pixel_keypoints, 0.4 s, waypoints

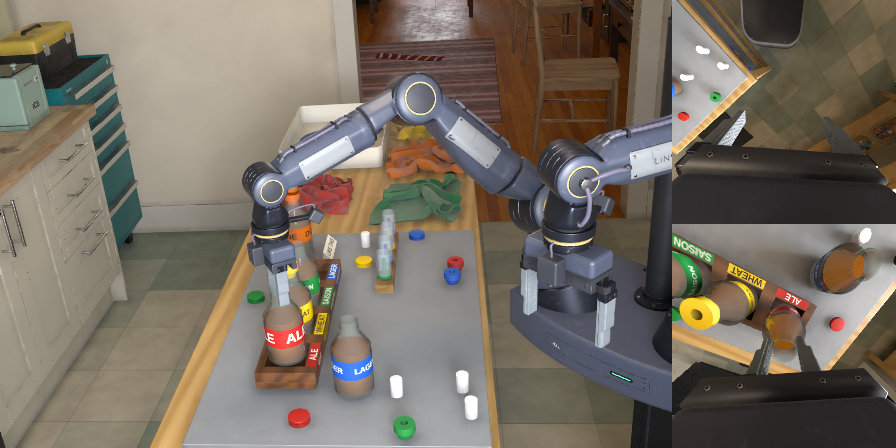R -106 131 1551, 8 90 43, 40 36 -84, 35. L 317 133 1142, 9 90 43, 63 29 -72, 110. Base. Camera 1829, -9 -90 -43

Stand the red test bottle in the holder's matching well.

R436530506440608502448622510 L729527500767669500689617500 B500500500
